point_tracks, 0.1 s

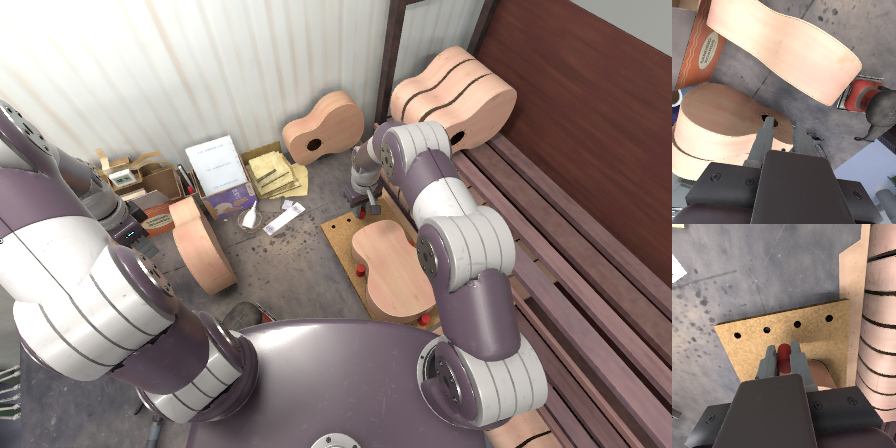R 73 -40 931, 0 51 86, 90 -38 23, 20. L -419 50 689, 0 52 85, 78 54 -33, 29. Base. Camera 1657, 0 -52 -86
0: (362.9, 184.7, 0.828)
1: (353.6, 212.0, 0.927)
2: (365.6, 207.0, 0.936)
10: (110.7, 216.2, 0.586)
11: (150.8, 252.0, 0.681)
12: (137.9, 239.4, 0.697)
base: (0.000, 0.000, 0.000)

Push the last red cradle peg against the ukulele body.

0: (367.3, 194.0, 0.825)
1: (360.6, 219.2, 0.926)
2: (366.6, 216.7, 0.930)
10: (110.7, 216.3, 0.586)
11: (150.8, 252.1, 0.680)
12: (137.8, 239.5, 0.696)
